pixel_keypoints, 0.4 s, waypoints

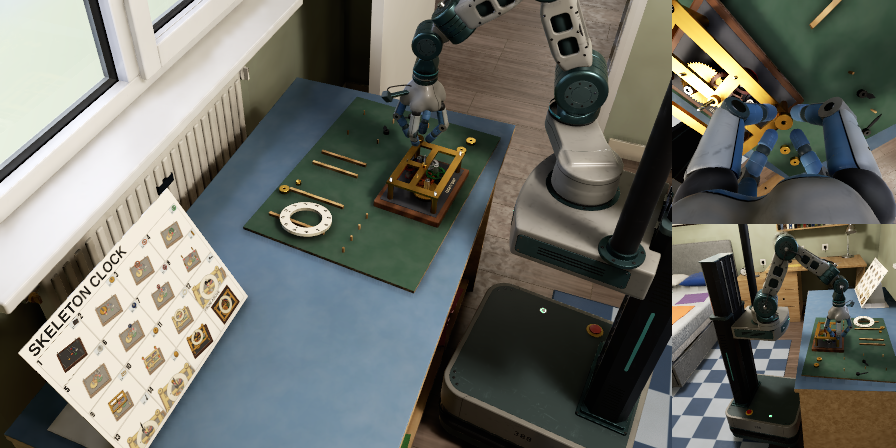R 209 -226 1710, 0 72 69, 41 -64 66, 33, tips 0 -26 157, 25 0 157, 0 25 157, -26 0 157. Base. Camera 1139, 0 -72 -70

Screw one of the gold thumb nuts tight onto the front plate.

R586304500587373500576356500t500500500i499500500m500500500r500500500 B500500500
